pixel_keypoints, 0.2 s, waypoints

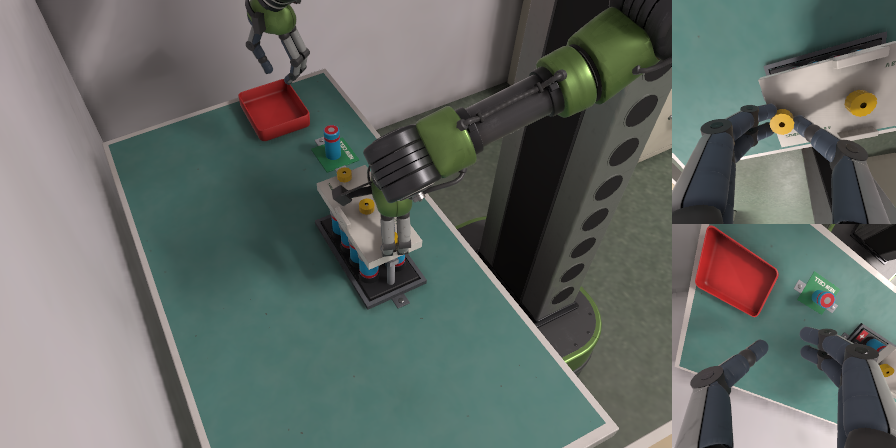R -105 -288 1105, 6 64 76, 87 34 -35, 35, tips 0 -26 145, 12 26 146, -12 26 146. L 86 20 922, 6 65 76, -10 -75 65, 17, tips 0 17 145, 12 -16 146, -12 -17 146. Base. Camera 1557, -6 -64 -76

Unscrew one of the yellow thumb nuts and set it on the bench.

R434181500430264501456275499t500500500i500500500m500500500 L554436498548511492559522506t500490496i500506498m500506498 B500500500
